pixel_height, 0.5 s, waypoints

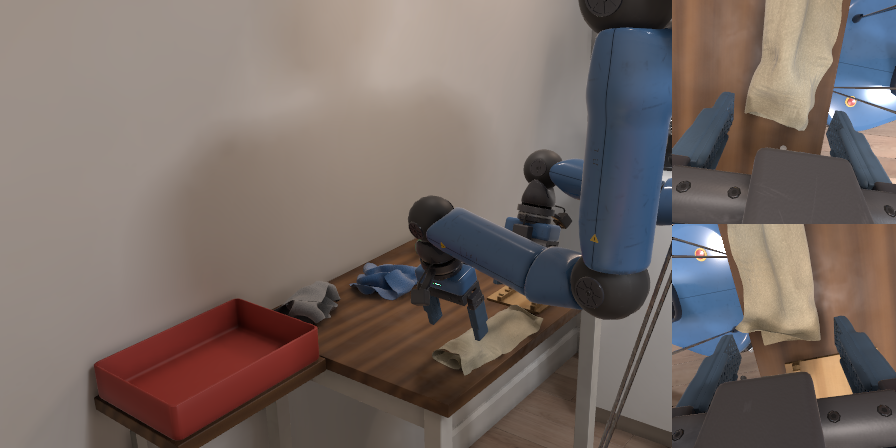R 325 622 1384, -22 95 -23, -72 1 70, 87. L 180 623 1237, 22 95 23, 72 1 -70, 87. Base. Camera 702, -2 33 94, 100 5 0

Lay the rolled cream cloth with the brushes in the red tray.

R506297067515500486500 L474315068484500514500 B500500500
